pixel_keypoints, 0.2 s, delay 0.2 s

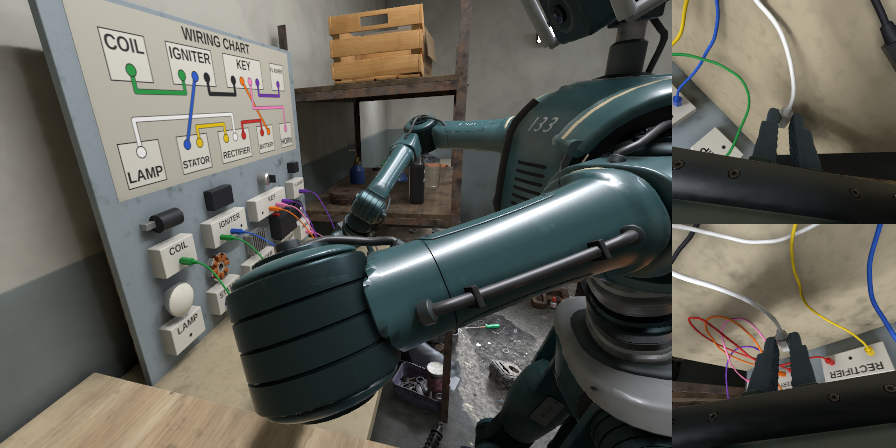R 6 96 877, -31 64 70, -71 33 -62, 13. L -97 252 615, -48 66 58, 15 71 -68, 13. Base. Camera 471, -6 -94 -32

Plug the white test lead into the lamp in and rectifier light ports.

R495516517479559499475565505 L438664440419698493421681476 B500500500
